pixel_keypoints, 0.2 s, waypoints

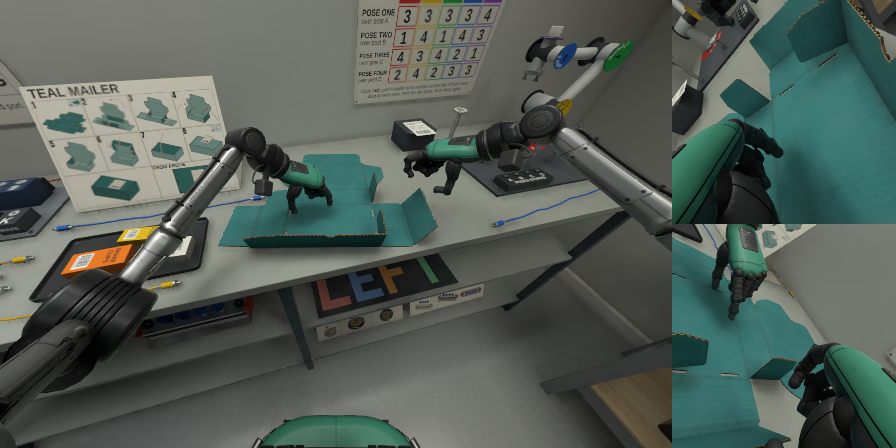R 202 -92 526, -19 58 79, -80 -56 21, 33, tips 16 13 109, 16 80 110, 6 43 74, -10 40 65, -21 39 59. L -64 -47 581, 0 59 81, -96 21 -16, 51, tips 15 -3 124, 15 -95 126, 6 -44 74, -10 -40 66, -21 -39 60. Base. Head 0 36. Camera 414, 0 -70 -72

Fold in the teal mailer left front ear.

R607371489592450490565428496t499486515i499514515m500500500r500500500l500500500 L444407469444470473466459474t500490486i500511491m500500500r500501501l500499500 B500500500 E501500
